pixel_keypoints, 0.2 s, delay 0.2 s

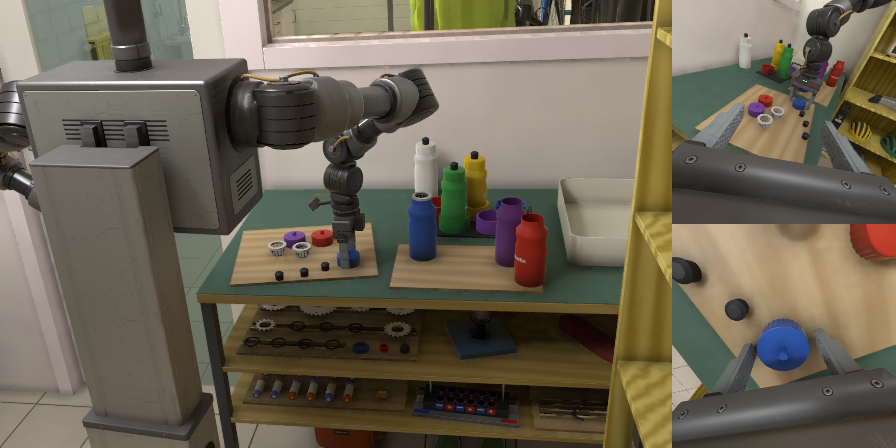R 31 81 1755, 7 91 41, 21 -42 88, 75. L -347 -50 1686, 96 -1 29, 27 39 -88, 95. Base. Camera 830, -7 -91 -41

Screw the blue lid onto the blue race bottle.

R508483500509557508514539493 L305468500 B500500500
